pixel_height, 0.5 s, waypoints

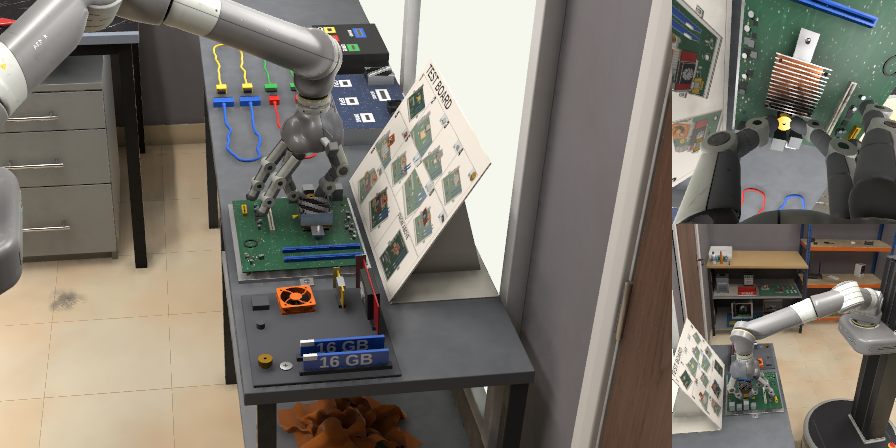R -18 1049 1816, 0 100 0, -94 -1 -35, 14, tips 0 -19 174, 30 105 172, 0 17 177, -30 105 171. Camera 1106, 1 52 85, 100 -3 0

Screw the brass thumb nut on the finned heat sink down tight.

R310192058500559499486t500512495i500493504m500480491r500494503
